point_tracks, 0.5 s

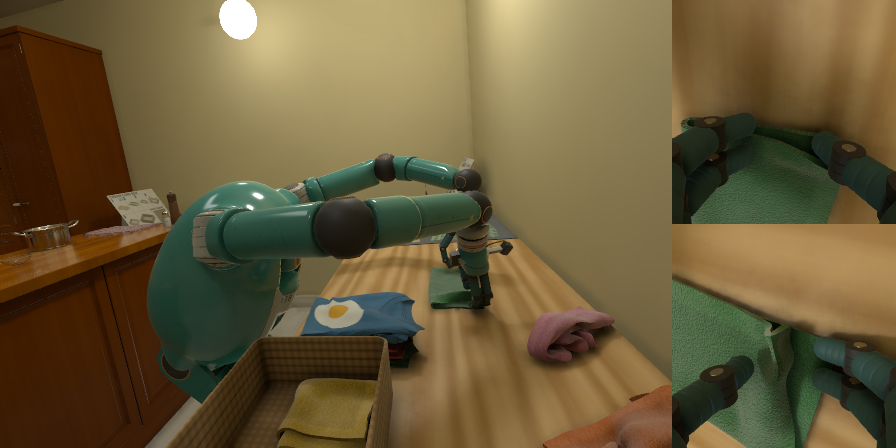R 314 158 835, 21 80 56, 11 55 -83, 39, tips 0 -29 145, 12 28 146, -12 26 146. L 358 112 1050, -2 98 22, 97 7 -22, 37, tips 0 28 145, 12 -26 146, -12 -26 146. Base. Camera 1156, -12 -98 -18
0: (471.0, 252.5, 0.768)
1: (466.0, 282.9, 0.860)
2: (476.6, 301.1, 0.811)
3: (0.000, -0.029, 0.145)
4: (0.012, 0.028, 0.146)
5: (-0.012, 0.026, 0.146)
10: (462.7, 221.2, 1.023)
11: (468.9, 262.6, 1.043)
12: (448.3, 260.8, 1.056)
13: (0.000, 0.028, 0.145)
14: (0.012, -0.026, 0.146)
15: (-0.012, -0.026, 0.146)
base: (0.000, 0.000, 0.000)

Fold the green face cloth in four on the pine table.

0: (471.6, 253.4, 0.765)
1: (466.3, 283.5, 0.857)
2: (477.4, 302.4, 0.807)
3: (0.000, -0.030, 0.145)
5: (-0.012, 0.031, 0.147)
10: (463.7, 220.8, 1.022)
11: (470.0, 262.3, 1.042)
12: (449.2, 260.4, 1.055)
14: (0.012, -0.027, 0.146)
15: (-0.012, -0.027, 0.146)
